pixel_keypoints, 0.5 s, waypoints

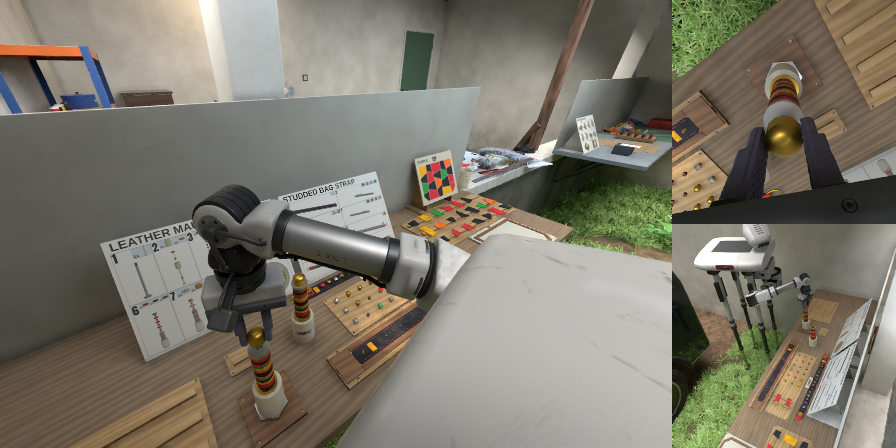R -133 184 444, 0 87 50, -97 13 -23, 29. Base. Head -51 30. Camera 1391, 0 -87 -50

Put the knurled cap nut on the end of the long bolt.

R409592513434667509408675512 B500500500
